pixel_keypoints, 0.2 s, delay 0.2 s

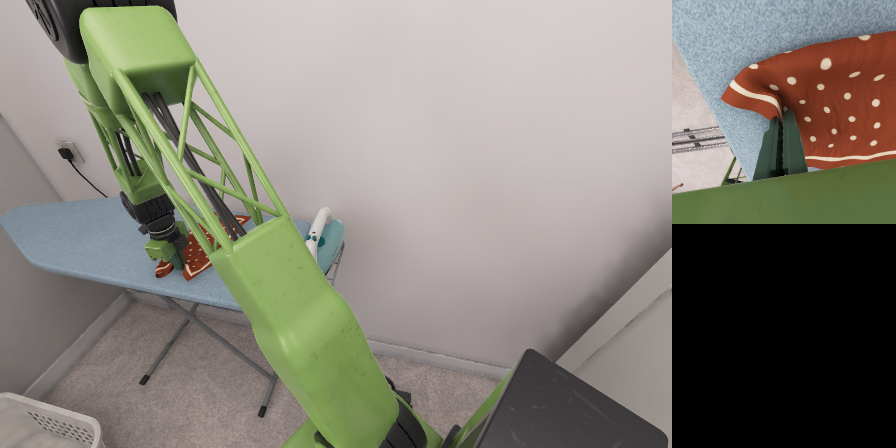R -453 132 850, 0 77 63, 13 -63 77, 3. Base. Camera 1513, 0 -78 -63

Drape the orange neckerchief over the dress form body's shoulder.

R332519501345566505348561497 B500500500
